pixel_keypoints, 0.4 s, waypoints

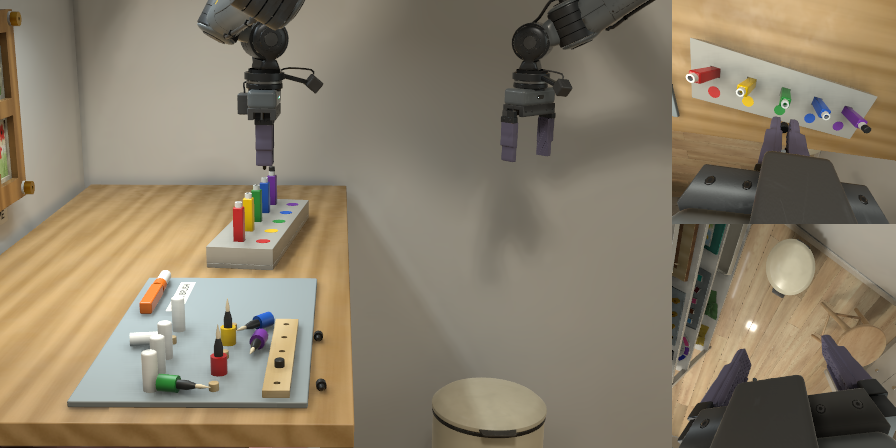R 366 -138 1753, -1 97 25, 77 -15 62, 94. L -126 -117 1619, -1 97 24, 3 -24 97, 11. Base. Camera 437, 0 -97 -25

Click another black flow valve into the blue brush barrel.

L427303541428399537427403544 B500500500
